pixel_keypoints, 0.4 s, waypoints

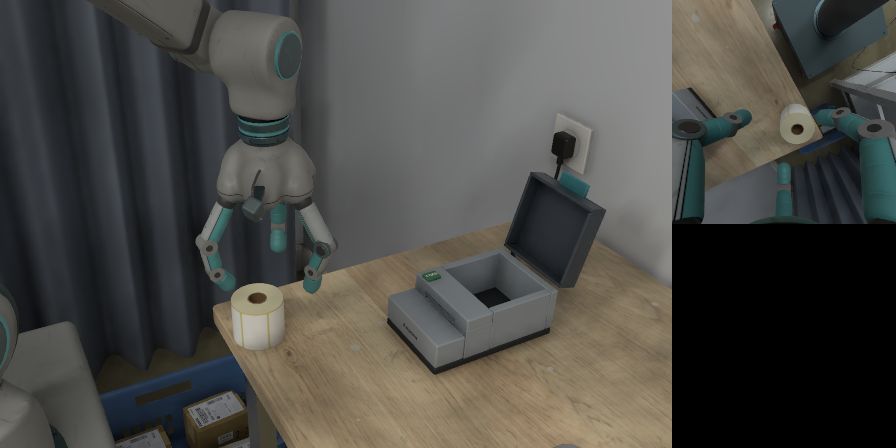R -82 54 960, 1 86 50, -84 -27 47, 101, tips 0 -61 179, 52 30 179, -52 30 179. Camera 668, 0 -86 -51

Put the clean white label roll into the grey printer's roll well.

R415456539458596538385552537t500500500i501500500m500500500
